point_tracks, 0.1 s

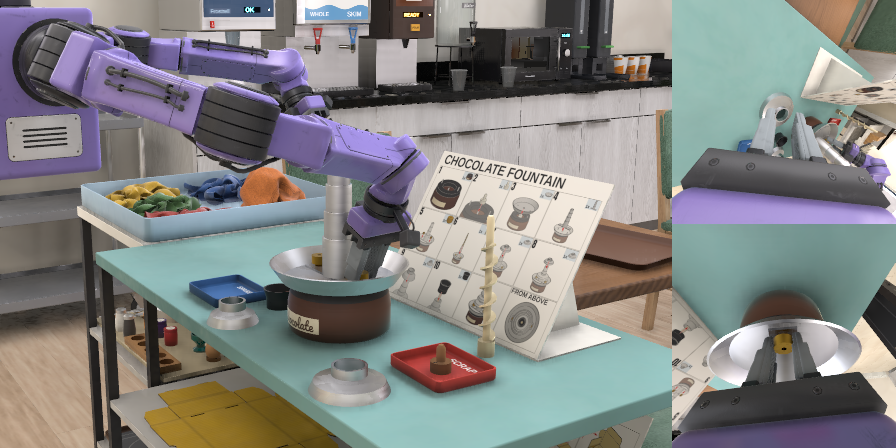R 41 79 1515, -25 81 52, -78 15 -61, 25. L -30 -139 1948, 36 91 -20, 57 -38 -73, 26. Base. Camera 537, 0 -97 -23
0: (380.7, 211.2, 1.452)
1: (370.6, 269.2, 1.529)
2: (349.4, 274.1, 1.501)
10: (300.4, 105.9, 1.972)
11: (326.7, 151.9, 1.931)
12: (314.6, 161.4, 1.965)
base: (0.000, 0.000, 0.000)

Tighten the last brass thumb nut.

0: (363.4, 212.6, 1.442)
1: (369.9, 270.7, 1.518)
2: (347.3, 271.4, 1.514)
10: (300.7, 106.1, 1.973)
11: (326.9, 152.1, 1.932)
12: (314.8, 161.6, 1.966)
